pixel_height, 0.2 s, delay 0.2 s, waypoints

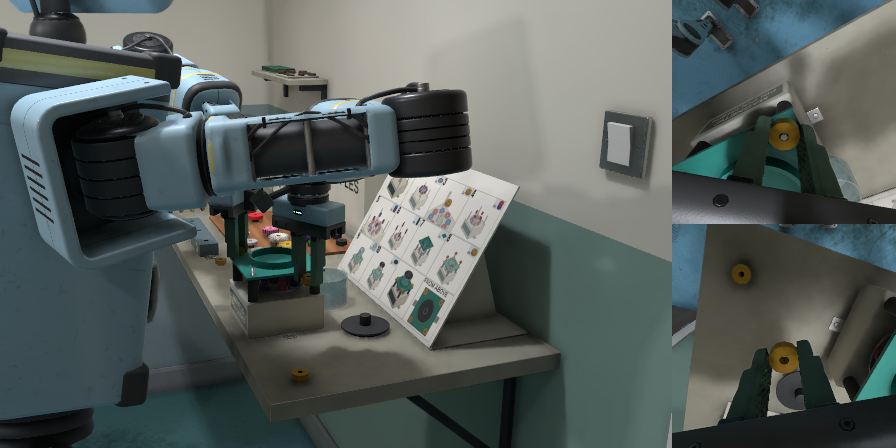R -40 389 1091, 0 100 0, -78 0 63, 24. L -176 404 1273, 0 100 0, 34 0 94, 24. Base. Camera 529, 0 27 96, 100 -1 0

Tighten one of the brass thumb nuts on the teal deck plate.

R308274140500500500494 L236247125500593500494 B500500500
